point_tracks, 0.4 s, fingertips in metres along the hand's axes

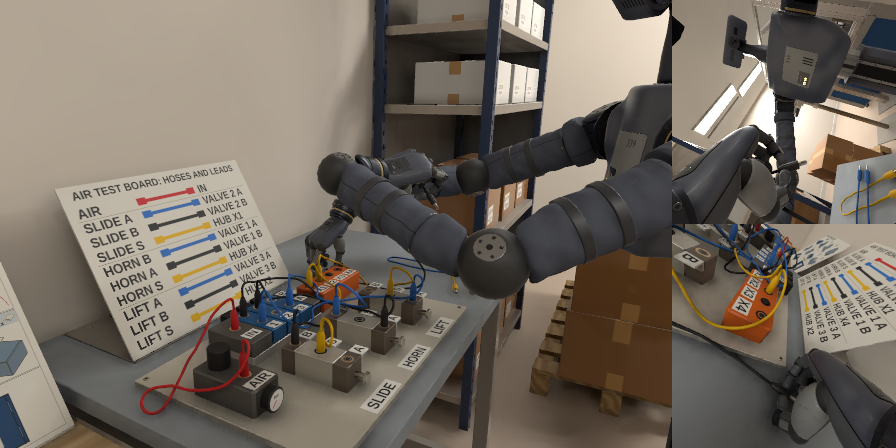R -20 122 1167, 0 97 25, -75 17 -64, 3, tips 17 33 107, 18 58 108, 7 44 74, -10 40 66, -21 39 60. L 184 -58 973, 47 39 80, -80 56 20, 1, tips 17 -35 106, 18 -56 109, 7 -45 62, -10 -43 56, -22 -41 51. Base. Camera 1251, 0 -97 -25
0: (326.0, 225.5, 1.137)
1: (330.0, 273.5, 1.174)
2: (322.7, 275.8, 1.160)
3 thumb: (0.017, 0.033, 0.107)
4 index: (0.018, 0.058, 0.108)
5 middle: (0.007, 0.044, 0.074)
6 ring: (-0.010, 0.040, 0.066)
7 little: (-0.021, 0.039, 0.060)
10: (407.3, 164.4, 0.878)
11: (424.2, 196.7, 0.975)
12: (433.1, 190.7, 0.971)
13 thumb: (0.017, -0.035, 0.106)
14 index: (0.018, -0.056, 0.109)
15 middle: (0.007, -0.045, 0.062)
16 ring: (-0.010, -0.043, 0.056)
17 little: (-0.022, -0.041, 0.051)
base: (0.000, 0.000, 0.000)

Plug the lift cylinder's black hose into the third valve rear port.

0: (326.1, 225.7, 1.137)
1: (329.6, 273.8, 1.174)
2: (323.1, 275.8, 1.161)
3 thumb: (0.020, 0.051, 0.096)
4 index: (0.022, 0.041, 0.097)
5 middle: (0.007, 0.044, 0.071)
6 ring: (-0.010, 0.040, 0.063)
7 little: (-0.021, 0.039, 0.057)
10: (407.2, 164.4, 0.878)
11: (424.3, 196.6, 0.975)
12: (432.9, 190.8, 0.971)
13 thumb: (0.019, -0.047, 0.100)
14 index: (0.021, -0.043, 0.101)
15 middle: (0.007, -0.045, 0.063)
17 little: (-0.021, -0.041, 0.051)
